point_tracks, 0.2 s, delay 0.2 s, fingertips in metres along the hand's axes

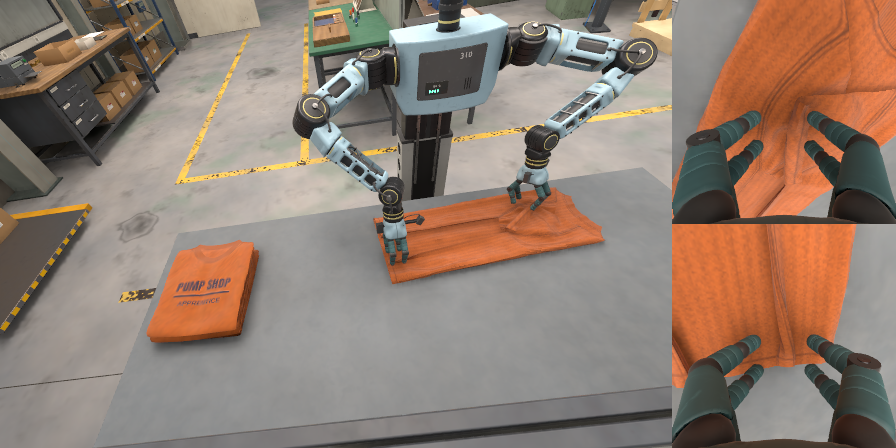R 189 96 992, 15 85 51, 8 50 -86, 47, tips 19 -31 131, 19 32 131, -19 32 131, -19 -32 131. L 646 -78 1063, 14 80 58, 62 38 -68, 47, tips 18 32 131, 19 -32 131, -19 -31 131, -19 32 131. Base. Camera 1635, -13 -69 -71
0: (392.8, 221.0, 0.931)
1: (392.3, 247.3, 1.020)
2: (397.3, 259.6, 0.963)
3 thumb: (0.019, -0.031, 0.131)
4 index: (0.019, 0.032, 0.131)
5 middle: (-0.019, 0.032, 0.131)
6 ring: (-0.019, -0.032, 0.131)
10: (533.1, 168.1, 0.993)
11: (535.6, 203.4, 1.040)
12: (515.1, 196.8, 1.085)
13 thumb: (0.018, 0.032, 0.131)
14 index: (0.019, -0.032, 0.131)
15 middle: (-0.019, -0.031, 0.131)
16 ring: (-0.019, 0.032, 0.131)
base: (0.000, 0.000, 0.000)

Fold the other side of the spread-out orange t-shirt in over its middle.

0: (394.7, 223.7, 0.912)
1: (394.0, 250.0, 1.000)
2: (397.9, 260.1, 0.959)
3 thumb: (0.019, -0.024, 0.131)
4 index: (0.019, 0.023, 0.130)
5 middle: (-0.019, 0.022, 0.130)
6 ring: (-0.019, -0.023, 0.130)
10: (536.9, 173.2, 0.968)
11: (535.8, 207.5, 1.025)
12: (520.1, 202.0, 1.058)
13 thumb: (0.018, 0.025, 0.131)
14 index: (0.019, -0.024, 0.130)
15 middle: (-0.019, -0.023, 0.130)
16 ring: (-0.019, 0.024, 0.130)
